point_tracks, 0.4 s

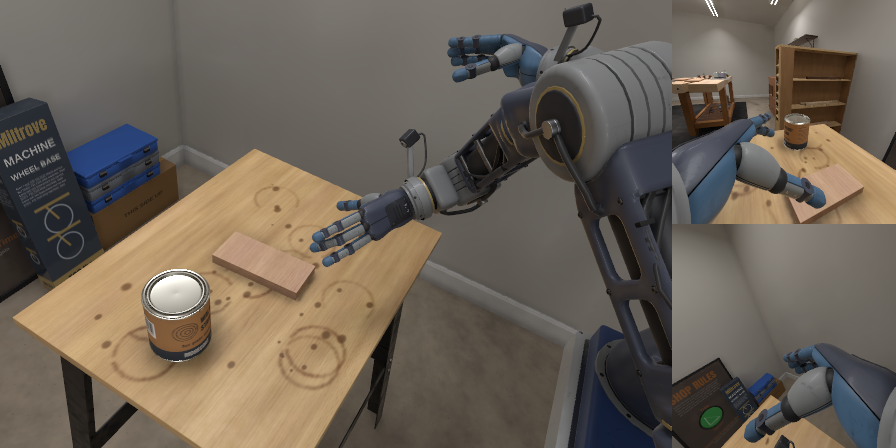R 166 -223 655, -97 7 23, 13 -65 74, 81, tips 13 -10 103, 18 89 104, 3 90 105, -11 90 102. L -5 -4 728, -84 18 52, 41 -43 81, 81, tips 19 6 105, 22 -120 83, 3 -107 101, -15 -122 82. Camera 614, 14 -74 -65
0: (551.4, 45.2, 0.627)
1: (459.1, 74.7, 0.617)
2: (454.6, 44.9, 0.692)
3: (0.013, -0.010, 0.103)
4: (0.018, 0.089, 0.104)
5: (0.003, 0.090, 0.105)
6: (-0.011, 0.090, 0.102)
10: (404.0, 204.5, 0.666)
11: (344.6, 206.7, 0.769)
12: (317.1, 235.1, 0.688)
13: (0.019, 0.006, 0.105)
14: (0.022, -0.120, 0.083)
15: (0.003, -0.107, 0.101)
16: (-0.015, -0.122, 0.082)

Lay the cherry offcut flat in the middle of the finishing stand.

0: (551.4, 45.3, 0.627)
1: (459.0, 74.7, 0.617)
2: (454.6, 44.9, 0.692)
10: (412.2, 202.5, 0.660)
11: (351.0, 205.2, 0.762)
12: (324.3, 233.8, 0.681)
14: (0.023, -0.121, 0.082)
15: (0.004, -0.106, 0.101)
16: (-0.015, -0.121, 0.082)
